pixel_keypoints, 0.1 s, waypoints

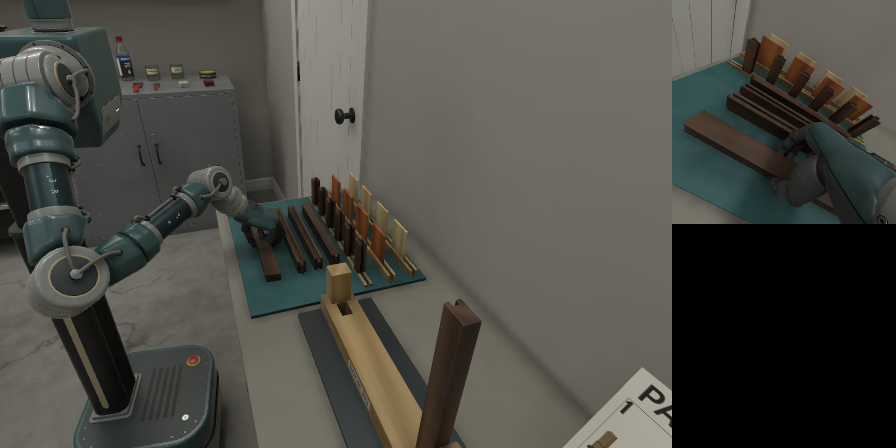R -184 43 998, -7 78 63, 95 -15 29, 27, tips 15 26 124, 24 68 125, 6 68 125, -10 40 63, -21 40 57. Base. Camera 571, 1 -86 -51

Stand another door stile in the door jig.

R423465497420525500433521496t502517496i499490498m500490497r500500498l500500499 B500500500
